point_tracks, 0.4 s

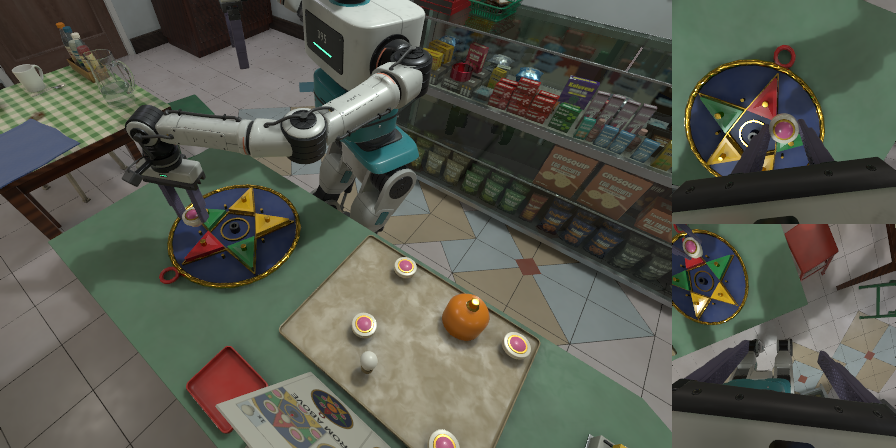R -264 -468 919, -1 64 77, -34 -72 60, 128. L -361 -25 847, 0 64 77, -97 -18 15, 51. Base. Camera 731, 1 -64 -77
0: (228.0, 1.1, 0.827)
1: (243.2, 63.4, 0.875)
2: (234.2, 40.7, 0.964)
10: (173.8, 177.9, 0.755)
11: (178.7, 210.8, 0.853)
12: (204.5, 215.6, 0.842)
base: (0.000, 0.000, 0.000)

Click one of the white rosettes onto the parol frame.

0: (228.2, 1.1, 0.827)
1: (243.4, 63.4, 0.874)
2: (234.3, 40.7, 0.963)
10: (174.0, 179.5, 0.760)
11: (180.0, 212.3, 0.857)
12: (202.2, 216.6, 0.848)
